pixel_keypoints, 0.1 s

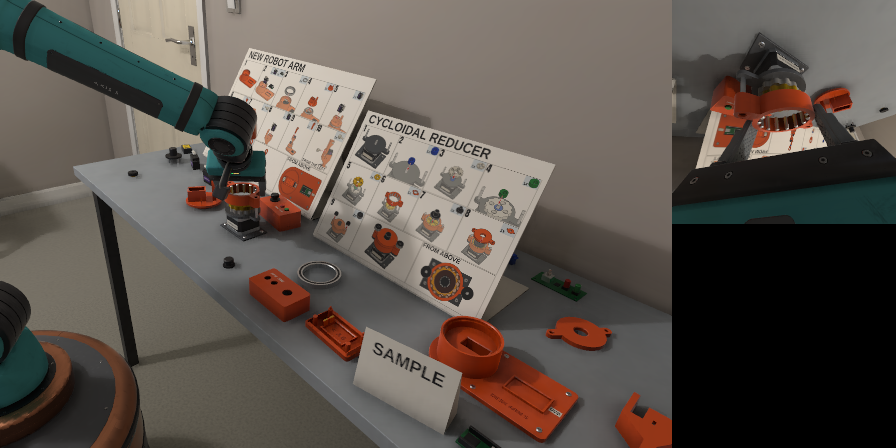R -205 -75 1028, -8 43 90, -100 -2 -8, 77. Camera 508, 5 -89 -45

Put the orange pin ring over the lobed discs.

R400409505426454504386453505
